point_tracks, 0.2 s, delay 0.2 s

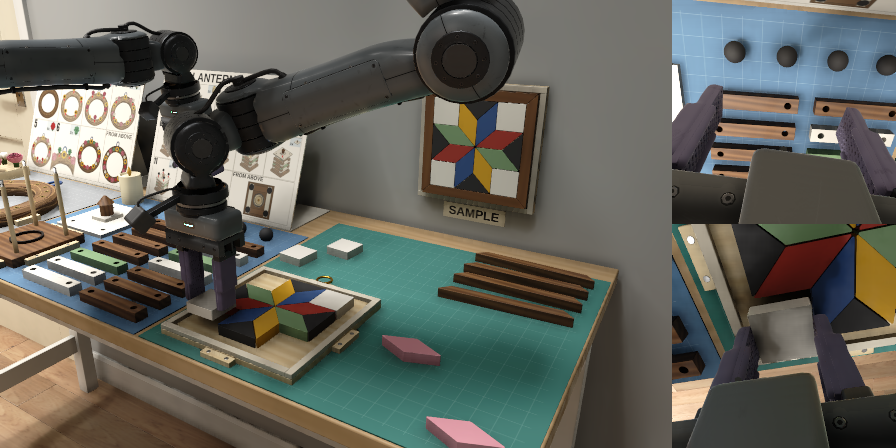R -170 95 788, 1 94 35, 84 18 -51, 46. L -263 -116 1106, 10 88 47, 79 21 -58, 94. Base. Camera 1219, -1 -94 -35
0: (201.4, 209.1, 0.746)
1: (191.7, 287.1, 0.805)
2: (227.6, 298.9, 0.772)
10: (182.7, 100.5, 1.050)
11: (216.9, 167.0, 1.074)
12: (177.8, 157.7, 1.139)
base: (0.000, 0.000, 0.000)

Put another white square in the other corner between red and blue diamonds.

0: (203.7, 219.9, 0.752)
1: (196.4, 297.3, 0.808)
2: (226.7, 307.7, 0.780)
10: (182.7, 100.4, 1.050)
11: (216.9, 166.9, 1.074)
12: (177.8, 157.6, 1.139)
